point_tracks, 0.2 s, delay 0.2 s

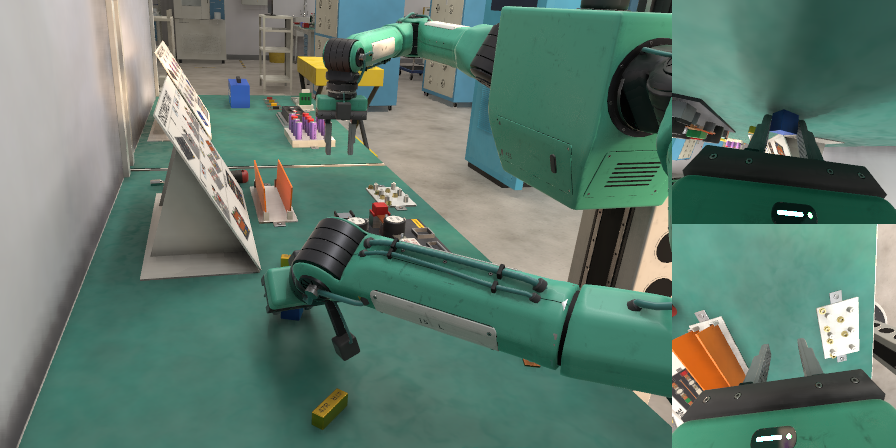R 8 -173 1284, -4 93 38, 99 -1 13, 40. L -63 115 799, -29 37 89, -93 10 -34, 37. Base. Camera 1229, 4 -93 -38
0: (340.7, 95.8, 1.238)
1: (325.4, 148.1, 1.280)
2: (351.2, 148.3, 1.288)
10: (312.4, 279.7, 0.693)
11: (272.4, 305.6, 0.790)
12: (310.3, 299.8, 0.809)
base: (0.000, 0.000, 0.000)

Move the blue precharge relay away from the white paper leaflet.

0: (340.5, 95.8, 1.238)
1: (325.2, 148.2, 1.279)
2: (351.0, 148.4, 1.287)
10: (312.4, 280.7, 0.694)
11: (268.0, 307.2, 0.788)
12: (314.5, 300.1, 0.812)
